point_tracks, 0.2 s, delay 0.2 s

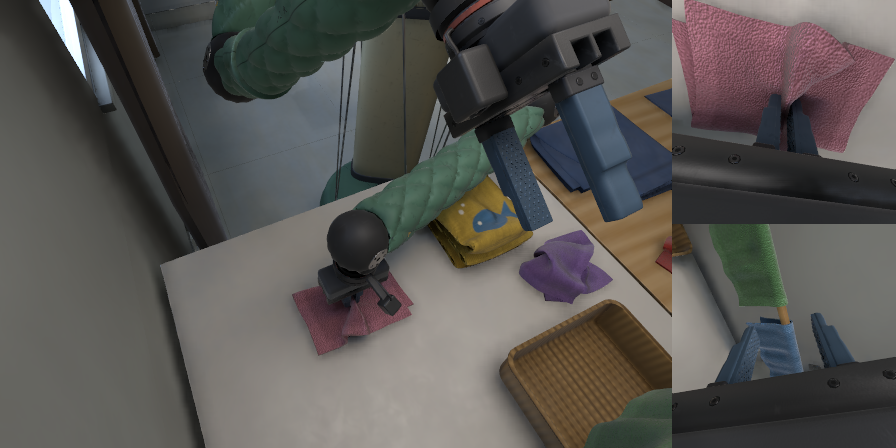R 152 -12 252, 38 92 -1, 22 -10 -97, 56. L 27 139 725, -2 56 83, -91 34 -24, 9. Base. Camera 716, 2 -56 -83
0: (496.9, 34.7, 0.253)
1: (527.0, 211.5, 0.289)
2: (623.2, 193.9, 0.215)
10: (353.1, 267.8, 0.626)
11: (342.6, 300.1, 0.722)
12: (356.4, 294.2, 0.729)
base: (0.000, 0.000, 0.000)

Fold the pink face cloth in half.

0: (497.1, 34.3, 0.253)
1: (527.2, 211.2, 0.289)
2: (623.5, 193.5, 0.215)
10: (354.7, 256.8, 0.596)
11: (343.8, 291.9, 0.692)
12: (357.4, 286.2, 0.699)
